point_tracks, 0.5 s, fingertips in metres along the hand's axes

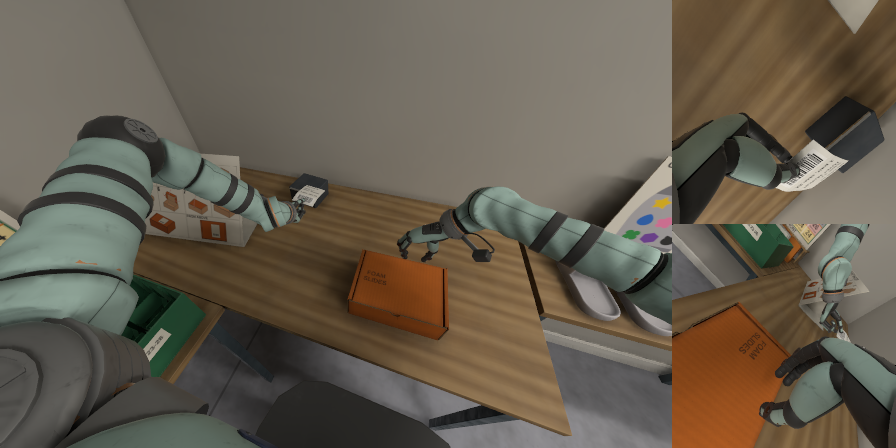R 196 80 556, 3 70 71, -94 -22 25, 31, tips 13 17 104, 18 61 105, 3 61 105. L -111 -73 748, 36 -65 67, -2 -72 -69, 0, tips 13 -35 104, 14 -44 105, 5 -37 55. Base. Camera 1426, -3 -70 -72
0: (426.7, 221.2, 0.471)
1: (424.6, 258.0, 0.550)
2: (403.4, 252.7, 0.563)
3 thumb: (0.013, 0.017, 0.104)
4 index: (0.018, 0.061, 0.105)
5 middle: (0.003, 0.061, 0.105)
10: (283.4, 224.8, 0.669)
11: (301.5, 198.8, 0.742)
12: (302.3, 203.5, 0.755)
13 thumb: (0.013, -0.035, 0.104)
14 index: (0.014, -0.044, 0.105)
15 middle: (0.005, -0.037, 0.055)
base: (0.000, 0.000, 0.000)

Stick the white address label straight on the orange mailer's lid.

0: (426.5, 221.2, 0.470)
1: (424.5, 257.9, 0.549)
2: (403.2, 252.7, 0.562)
10: (303.1, 243.2, 0.588)
11: (319.0, 212.8, 0.667)
12: (319.3, 218.1, 0.681)
13 thumb: (0.014, -0.041, 0.102)
14 index: (0.015, -0.036, 0.102)
15 middle: (0.005, -0.038, 0.053)
